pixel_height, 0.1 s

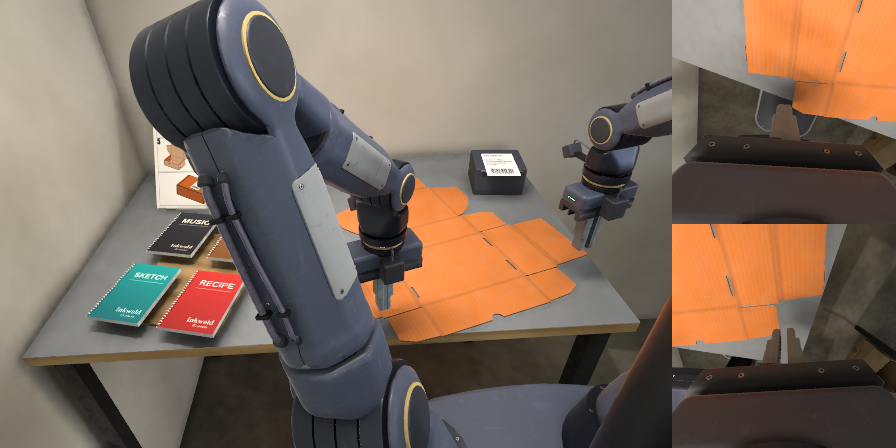R 422 511 626, 0 100 0, 95 0 30, 8. L 45 516 504, 0 100 0, 95 0 30, 0. Base. Camera 596, -4 58 82, 100 6 0

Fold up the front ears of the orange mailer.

R580256047500499500492 L383315047500500500500
